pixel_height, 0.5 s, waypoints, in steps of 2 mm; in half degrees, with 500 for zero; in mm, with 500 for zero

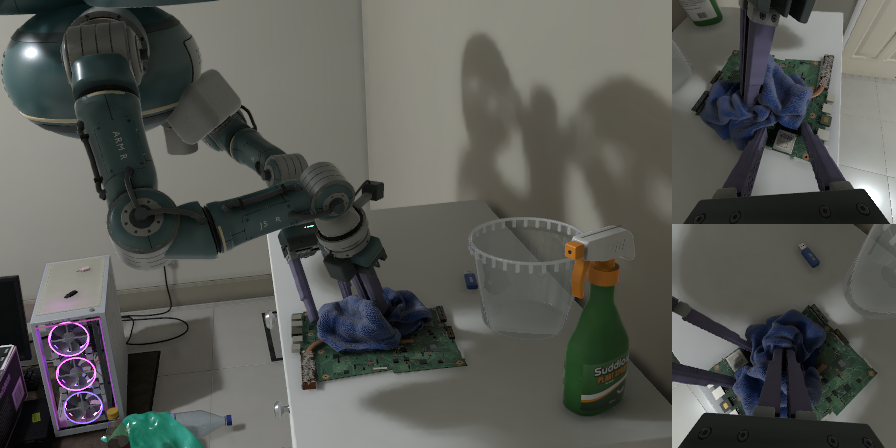R 28 520 991, 25 90 37, 77 4 -64, 6. L -37 544 1027, 27 76 -59, -91 0 -42, 50. Camera 1512, -2 37 93, 100 6 0

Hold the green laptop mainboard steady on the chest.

R379312489498501502499 L327317475505500502500
